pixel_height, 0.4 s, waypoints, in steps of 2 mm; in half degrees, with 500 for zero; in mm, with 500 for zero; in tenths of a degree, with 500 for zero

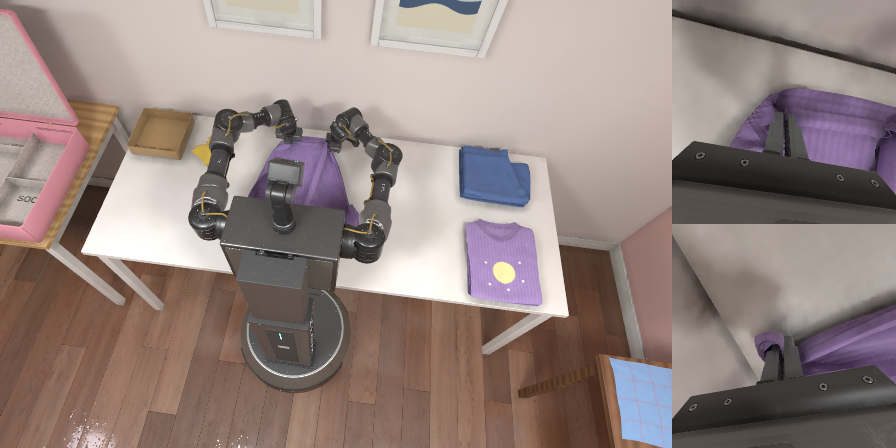R 44 1520 1243, -14 93 34, -10 33 -94, 4. L -144 1520 1268, 4 94 34, 99 1 -13, 4. Base. Camera 2344, 3 88 48, 100 -4 0

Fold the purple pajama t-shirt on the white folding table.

R333143419504474489501 L290138417500505502496 B500500500
